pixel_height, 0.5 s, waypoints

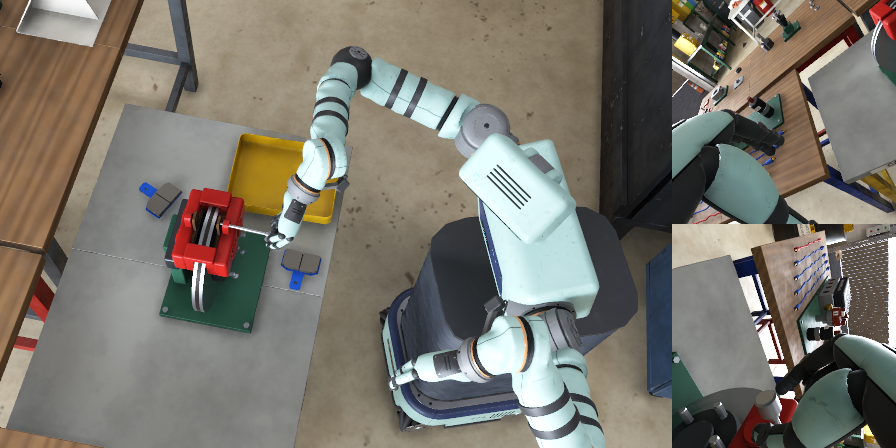R -30 1330 617, -50 86 9, -18 0 -98, 18, tips 12 18 104, 13 61 105, 5 36 56. L 222 1138 290, 0 100 0, 99 0 15, 81, tips 13 10 103, 18 -89 104, 3 -90 105. Base. Camera 1628, 6 90 43, 100 -7 0

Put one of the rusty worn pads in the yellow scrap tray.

R265222339500500500507t501495501i500504500m500500506 L425375490
